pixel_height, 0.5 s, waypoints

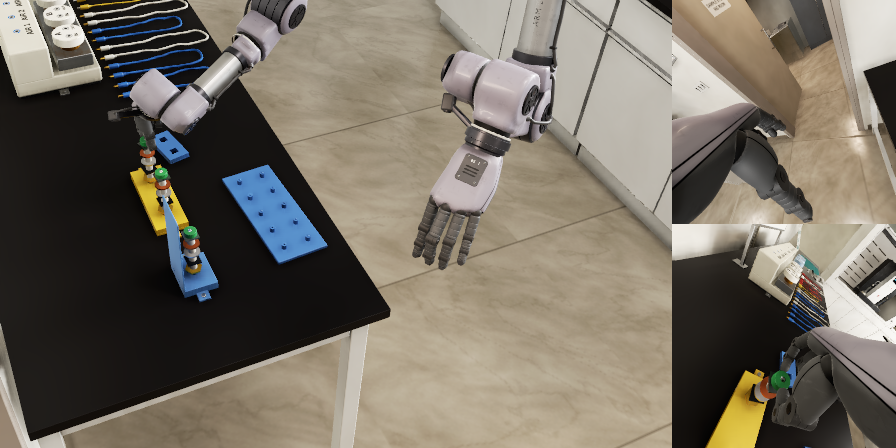R -341 1156 1404, 0 100 -1, -31 1 95, 12, tips 14 27 108, 22 64 110, 5 45 64, -12 42 56, -28 39 51. L 205 865 874, 0 100 0, 55 0 84, 96, tips 15 12 123, 26 -105 124, 5 -106 125, -16 -106 122, -40 -102 103. Base. Camera 1285, 4 70 71, 100 -5 0

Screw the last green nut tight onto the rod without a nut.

R145140130500372501505t501496500i501505500m500499507r500499505l500499505 L442229420500500500500 B500500500
